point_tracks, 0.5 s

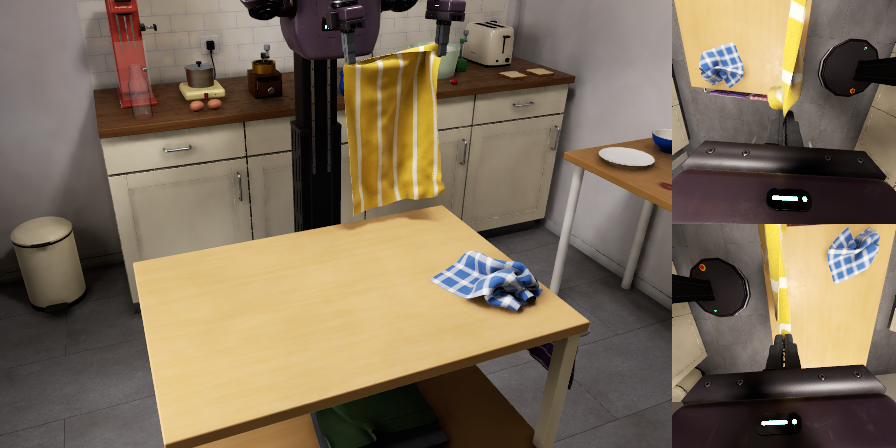R 34 -397 1405, 11 90 43, 38 36 -85, 2. L 266 -440 1485, -5 93 36, -37 -35 86, 3. Base. Camera 1597, 0 -88 -47
0: (343.9, 5.2, 1.354)
1: (347.3, 57.4, 1.415)
2: (351.0, 58.5, 1.396)
10: (445.3, -1.0, 1.441)
11: (437.4, 49.1, 1.494)
12: (442.2, 50.0, 1.475)
base: (0.000, 0.000, 0.000)

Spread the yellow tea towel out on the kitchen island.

0: (345.3, 4.7, 1.356)
1: (348.7, 56.9, 1.415)
2: (352.0, 57.9, 1.398)
10: (446.5, -1.2, 1.444)
11: (438.3, 48.8, 1.498)
12: (443.5, 49.8, 1.476)
base: (0.014, -0.026, 0.000)
